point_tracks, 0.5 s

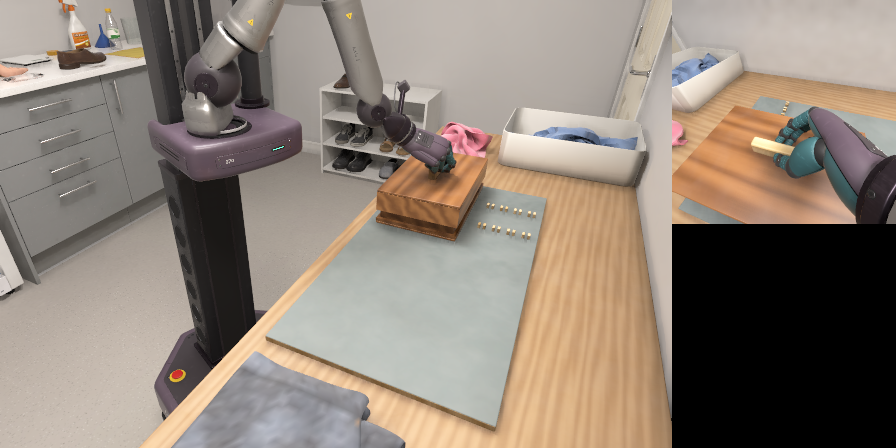R 250 -147 1098, 30 44 85, 88 21 -42, 12, tips 14 33 124, 23 60 126, 5 60 125, -10 42 56, -22 42 51. Base. Camera 1359, 0 -86 -51
0: (430.9, 133.7, 0.996)
1: (430.4, 162.3, 1.104)
2: (443.2, 164.3, 1.091)
3: (0.014, 0.033, 0.124)
4: (0.023, 0.060, 0.126)
5: (0.005, 0.060, 0.125)
6: (-0.010, 0.042, 0.056)
7: (-0.022, 0.042, 0.051)
base: (0.000, 0.000, 0.000)

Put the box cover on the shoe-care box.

0: (430.0, 142.2, 1.006)
1: (431.9, 170.1, 1.112)
2: (439.9, 171.4, 1.103)
3: (0.018, 0.062, 0.111)
4: (0.021, 0.043, 0.119)
5: (0.005, 0.046, 0.118)
6: (-0.011, 0.042, 0.057)
7: (-0.021, 0.041, 0.052)
